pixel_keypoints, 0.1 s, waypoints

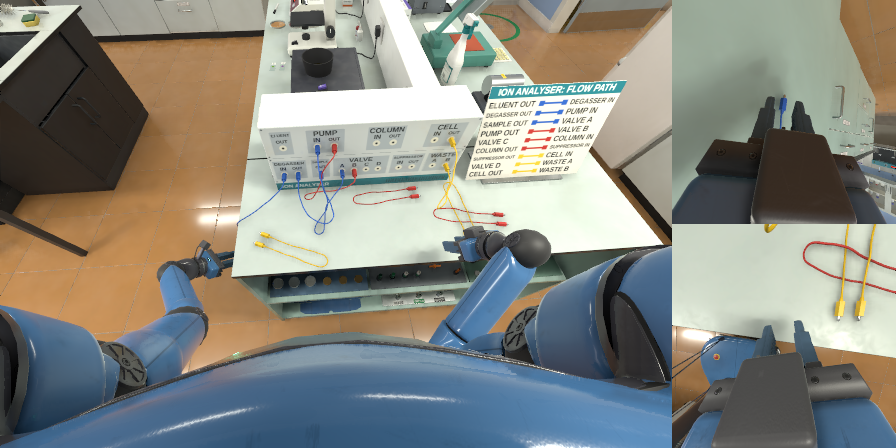R 331 56 710, -18 4 98, 93 -32 18, 30. L -393 131 971, 54 -11 83, -69 -63 37, 27. Base. Camera 1520, 0 -50 -87

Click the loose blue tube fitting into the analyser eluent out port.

R648530500608532500623524500 L382553529405537528412547530 B499500500
